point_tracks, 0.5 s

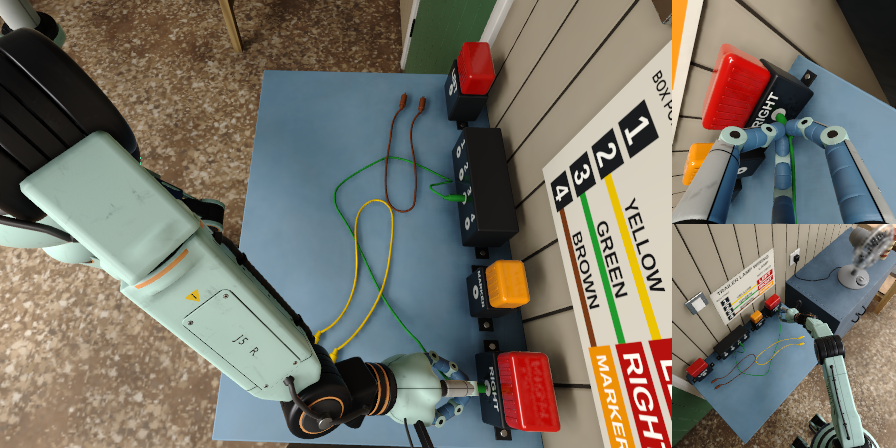R 186 238 524, 85 21 48, -52 34 78, 3, tips 0 -7 143, 10 4 145, -10 4 145. Base. Camera 628, 0 -39 -92
0: (399.5, 387.1, 0.467)
1: (469.5, 386.9, 0.516)
2: (457.0, 386.7, 0.533)
3: (0.000, -0.007, 0.143)
4: (0.010, 0.004, 0.145)
5: (-0.010, 0.004, 0.145)
base: (0.000, 0.000, 0.000)

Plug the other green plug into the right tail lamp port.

0: (403.9, 384.8, 0.473)
1: (472.1, 384.6, 0.522)
2: (461.2, 384.5, 0.538)
3: (0.000, -0.006, 0.142)
4: (0.002, 0.001, 0.141)
5: (-0.001, 0.001, 0.140)
